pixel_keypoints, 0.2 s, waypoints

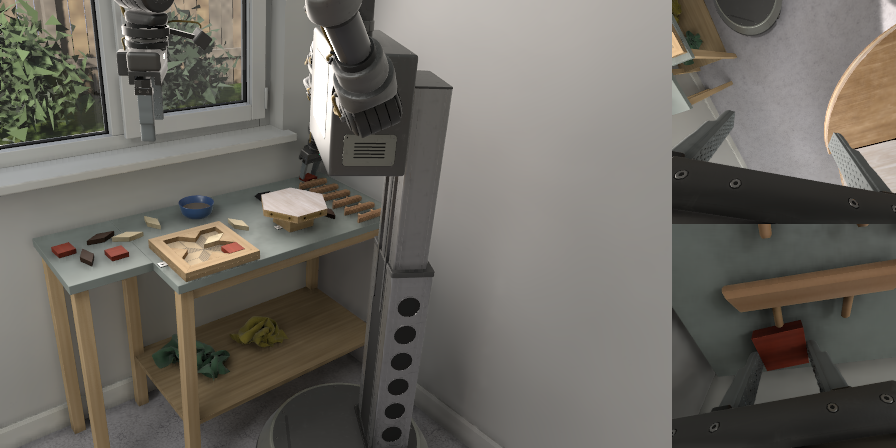R -113 -202 2406, -26 77 58, -68 28 -68, 52. L -299 -166 971, -6 90 43, 16 44 -89, 110. Base. Camera 892, 6 -90 -43

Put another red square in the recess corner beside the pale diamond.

R478384499477418497466423500 L312235500 B500500500
